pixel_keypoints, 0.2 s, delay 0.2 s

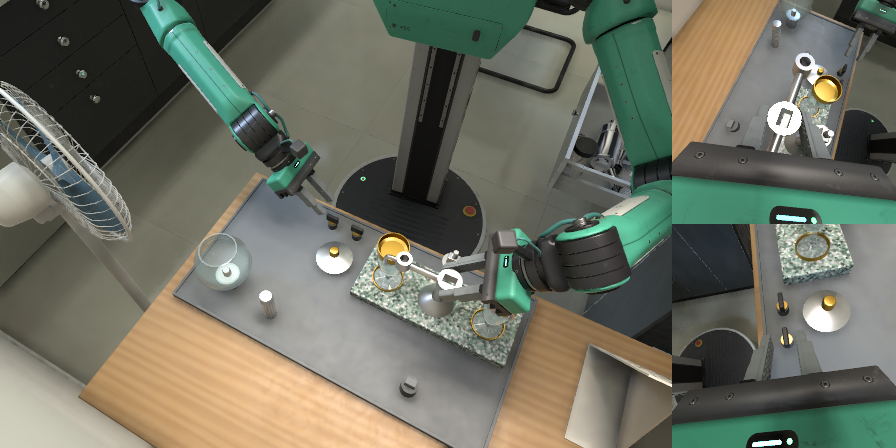R -26 -44 1027, 62 67 41, -47 74 -48, 28. L 177 88 749, -67 23 71, 27 -81 51, 37. Base. Camera 925, 0 -54 -84

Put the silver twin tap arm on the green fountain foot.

R449406500 L697509533627514525622552533 B500500500
